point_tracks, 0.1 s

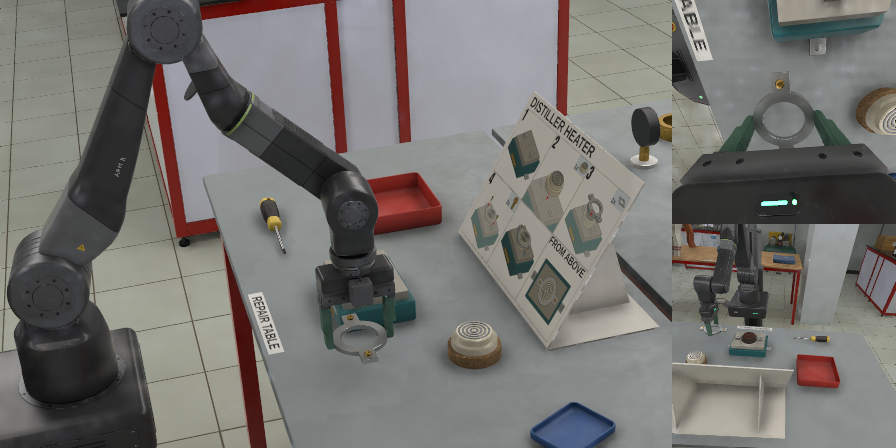R 36 169 1726, 7 88 46, 97 -17 18, 84. Base. Camera 1007, -7 -89 -46
0: (353.0, 265.5, 1.670)
1: (325.3, 339.5, 1.716)
2: (390.5, 326.5, 1.735)
base: (0.000, 0.000, 0.000)

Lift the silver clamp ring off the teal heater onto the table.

0: (353.8, 286.7, 1.686)
1: (329.7, 359.0, 1.732)
2: (387.9, 347.1, 1.750)
